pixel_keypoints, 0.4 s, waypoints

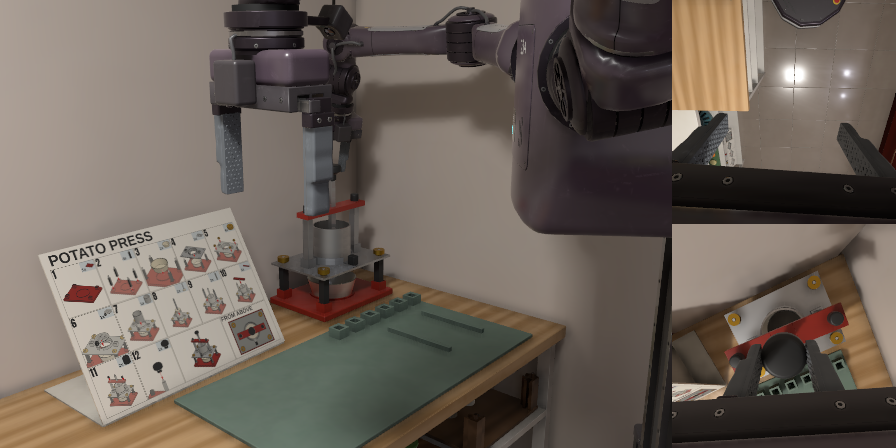R -10 -130 1606, -10 88 46, 89 -13 45, 42. L -57 -31 627, 1 97 26, 68 18 -71, 110. Base. Camera 615, -1 -97 -26

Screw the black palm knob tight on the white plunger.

R490340499482413513505414487 L431239500485464500394431500 B500500500
